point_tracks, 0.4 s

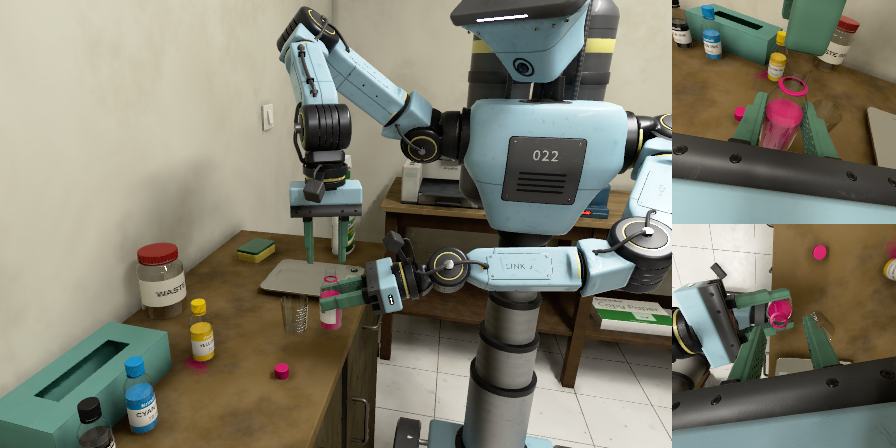R -16 51 755, 0 94 34, -100 3 -6, 41. L -14 127 788, -97 24 11, 3 -33 94, 36. Camera 500, 0 -94 -33
0: (324.3, 183.2, 0.714)
1: (343.5, 253.0, 0.756)
2: (306.6, 254.1, 0.753)
10: (395.1, 280.9, 0.775)
11: (327.9, 288.7, 0.815)
12: (326.4, 304.4, 0.762)

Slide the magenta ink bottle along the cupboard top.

0: (329.1, 200.2, 0.728)
1: (336.2, 268.1, 0.769)
2: (323.7, 268.5, 0.769)
10: (395.4, 280.8, 0.775)
11: (328.0, 289.9, 0.810)
12: (326.8, 302.9, 0.766)
